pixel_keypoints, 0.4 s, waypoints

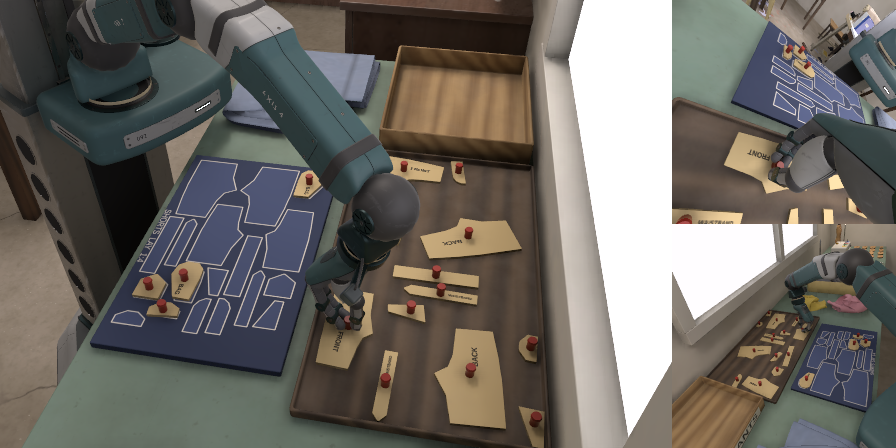R 15 132 911, 27 78 56, -77 -18 62, 7, tips 15 33 124, 24 54 125, 6 57 125. Base. Camera 738, 0 -74 -67

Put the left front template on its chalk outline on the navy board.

R486539497515640500504634495t500504499i500499499m500498499 B500500500
